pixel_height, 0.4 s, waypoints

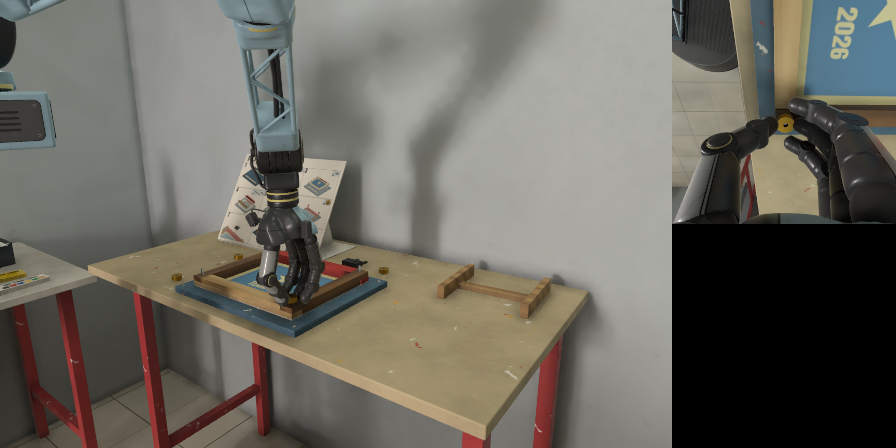R -100 365 898, 2 100 1, 65 -2 76, 19, tips 0 -20 175, 30 14 176, 0 22 178, -30 12 176. Camera 433, -1 25 97, 100 2 0

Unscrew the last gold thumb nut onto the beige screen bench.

R290291069500462501486t500506498i500501501m500492498r500502501
